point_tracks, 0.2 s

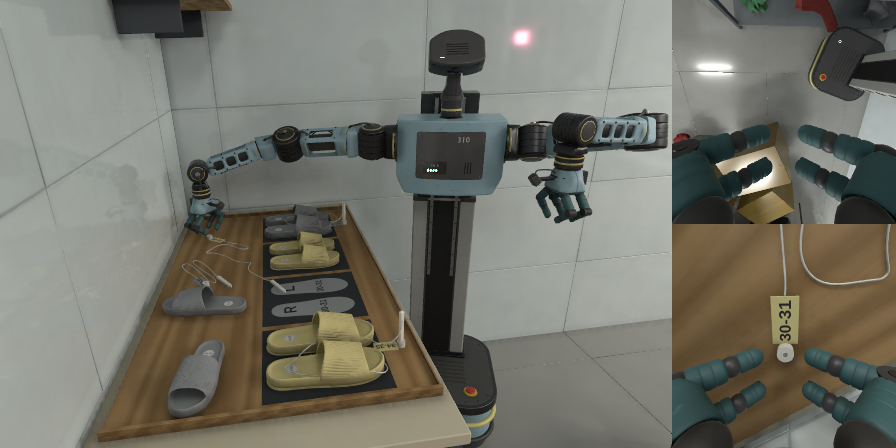R -439 33 1522, 3 93 37, -49 34 -80, 35, tips 19 -25 110, 19 25 110, -19 25 110, -19 -25 110. L 528 -3 1053, 3 93 37, -16 -36 92, 23, tips 19 19 109, 19 -19 109, -19 -19 109, -19 19 109. Base. Camera 599, -3 -93 -37
0: (201.6, 199.6, 1.477)
1: (212.2, 230.0, 1.544)
2: (200.8, 235.7, 1.500)
3: (0.019, -0.025, 0.110)
4: (0.019, 0.025, 0.110)
5: (-0.019, 0.025, 0.110)
6: (-0.019, -0.025, 0.110)
10: (565.9, 172.6, 1.009)
11: (552.4, 218.6, 1.073)
12: (563.5, 225.0, 1.034)
13: (0.019, 0.019, 0.109)
14: (0.019, -0.019, 0.109)
15: (-0.019, -0.019, 0.109)
16: (-0.019, 0.019, 0.109)
base: (0.000, 0.000, 0.000)

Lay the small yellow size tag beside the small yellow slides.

0: (202.5, 205.3, 1.485)
1: (212.8, 235.4, 1.551)
2: (201.4, 241.1, 1.507)
5: (-0.019, 0.026, 0.110)
10: (566.1, 172.6, 1.009)
11: (552.4, 218.6, 1.073)
12: (563.7, 225.1, 1.034)
14: (0.019, -0.020, 0.110)
15: (-0.019, -0.018, 0.109)
16: (-0.019, 0.018, 0.109)
